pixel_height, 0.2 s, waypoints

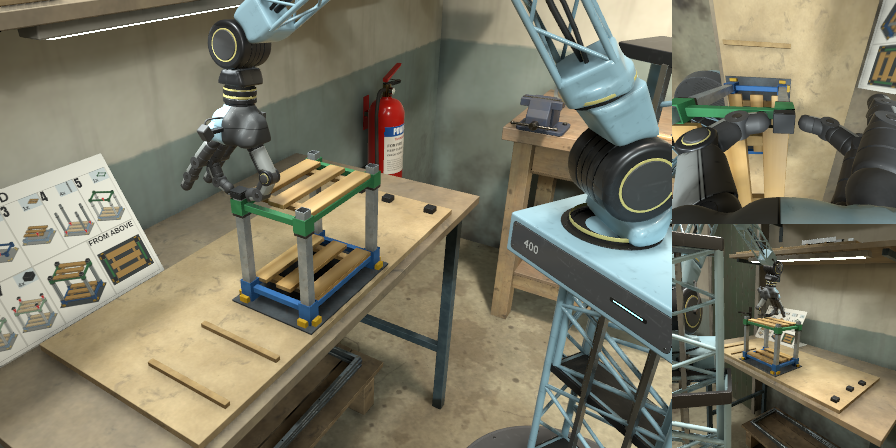R -192 459 977, -9 99 -9, -83 -2 56, 35, tips 0 -30 157, 30 112 167, 0 28 160, -30 113 167. Base. Camera 718, -1 47 88, 100 2 0

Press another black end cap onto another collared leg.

R239194260t500500500i500511491m500501500r500511491 B500500500
